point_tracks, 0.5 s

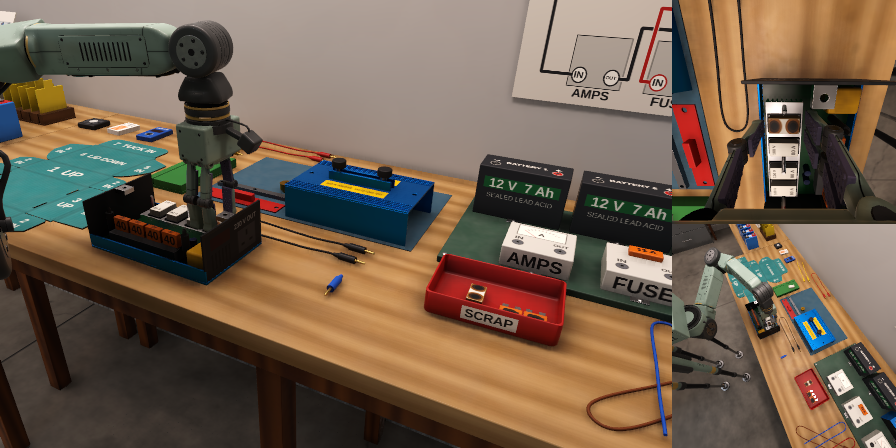R -188 -20 795, -3 89 45, -44 40 -81, 52. Base. Camera 1209, 3 -89 -45
0: (209.1, 137.1, 0.741)
1: (229.6, 202.3, 0.824)
2: (200.7, 219.6, 0.766)
base: (0.000, 0.000, 0.000)

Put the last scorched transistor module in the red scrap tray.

0: (209.2, 140.9, 0.743)
1: (222.1, 210.2, 0.810)
2: (209.4, 217.9, 0.785)
